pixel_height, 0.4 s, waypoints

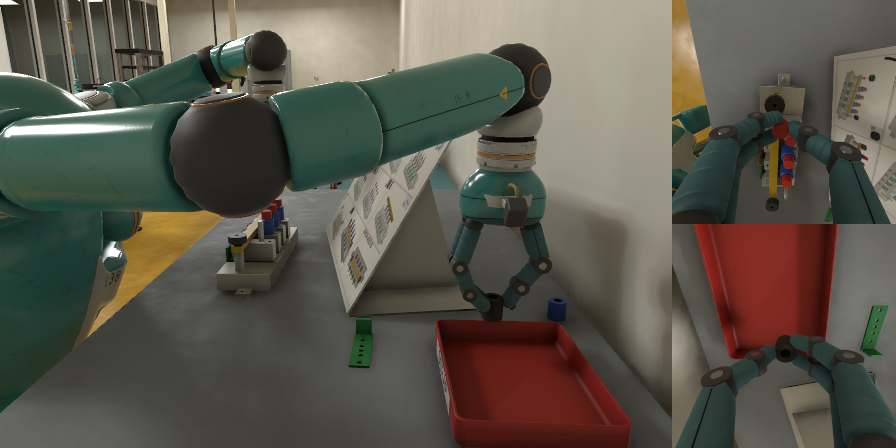R 176 239 548, 0 100 1, -100 -1 8, 14, tips 0 -16 145, 12 15 146, -12 15 146. L -125 182 999, 1 100 0, 100 -1 -9, 6, tips 0 12 145, 12 -10 146, -12 -13 147. Base. Camera 317, 0 27 96, 100 2 0

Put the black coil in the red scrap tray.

R494299072500500499486t500510496i500493498m500493498 L272177135500500500494t500489496i500506498m500510496
